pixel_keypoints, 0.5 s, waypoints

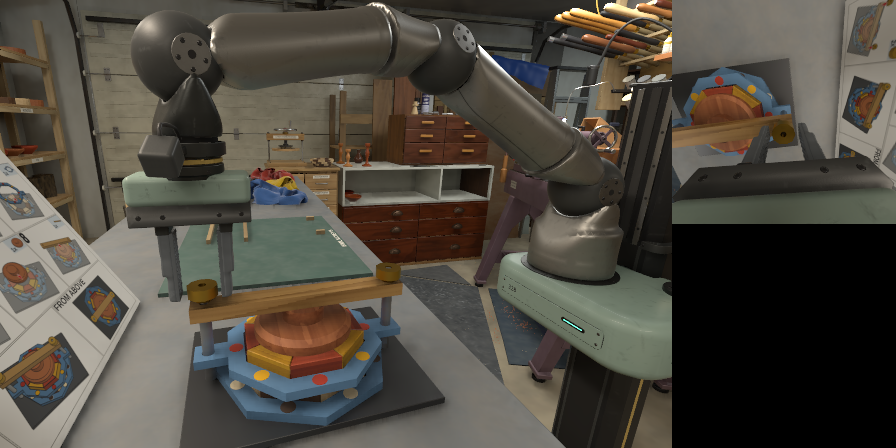R -145 66 379, -1 96 27, -97 6 -25, 40. Base. Camera 293, 1 -96 -27

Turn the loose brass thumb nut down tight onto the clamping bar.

R355425500385575549343608448 B500500500
